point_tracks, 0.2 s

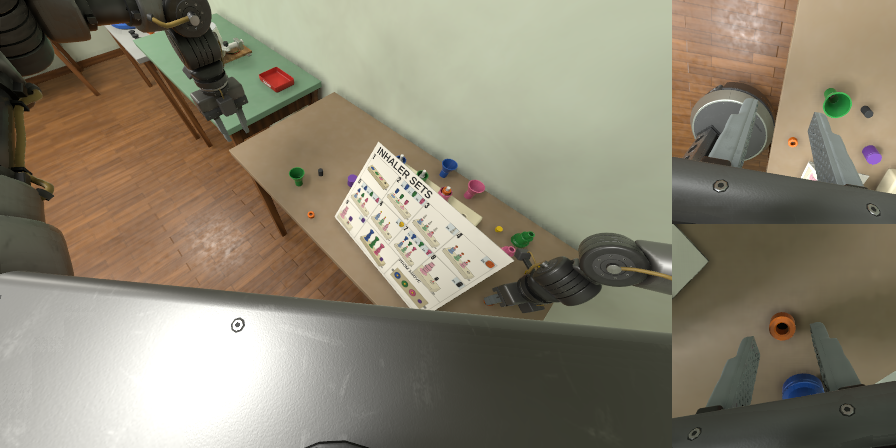R 455 211 629, 0 47 88, 99 -15 8, 45. L -278 -257 625, 0 47 88, 77 -57 30, 45. Camera 1540, 0 -47 -88
0: (529.8, 289.0, 0.523)
1: (486.3, 300.1, 0.627)
2: (507.8, 296.0, 0.632)
10: (214.8, 87.6, 0.519)
11: (245.5, 125.7, 0.635)
12: (224.5, 136.0, 0.615)

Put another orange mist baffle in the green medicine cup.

0: (529.5, 289.0, 0.524)
1: (486.1, 300.1, 0.627)
2: (507.5, 296.1, 0.632)
10: (214.9, 87.7, 0.520)
11: (245.6, 125.8, 0.635)
12: (224.6, 136.1, 0.616)
